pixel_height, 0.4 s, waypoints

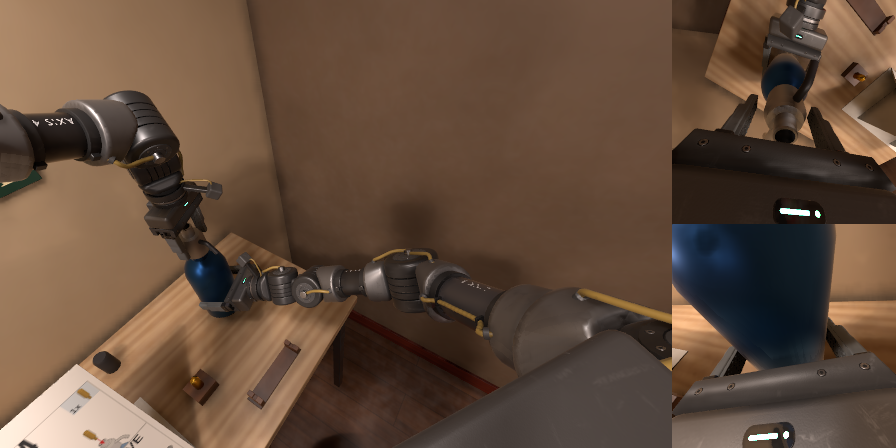R -315 667 423, -93 31 17, 18 0 98, 96. L -310 481 423, 0 100 1, -13 1 -99, 70. Base. Camera 741, 0 71 70, 100 0 0

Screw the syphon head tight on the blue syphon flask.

R214287075500500500490 L185227300500455499500 B500500500
